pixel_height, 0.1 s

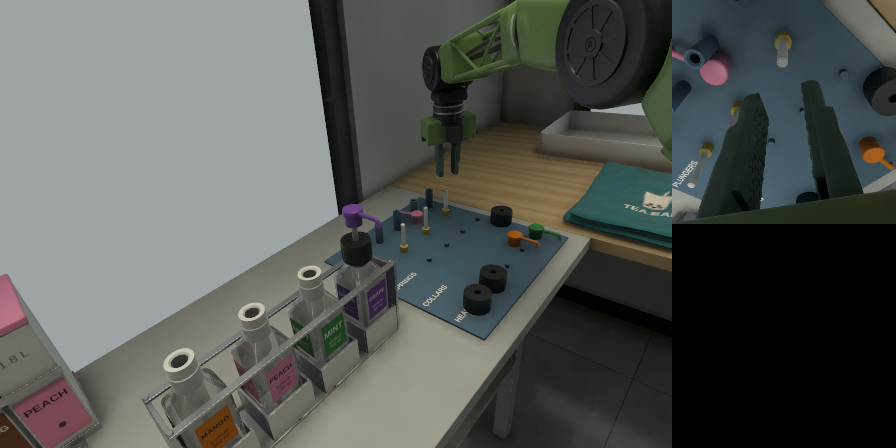R 215 387 866, 0 100 0, 99 0 16, 25. Base. Camera 500, -6 49 87, 99 13 0

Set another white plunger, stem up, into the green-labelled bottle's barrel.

R445185081500500500500 B500500500
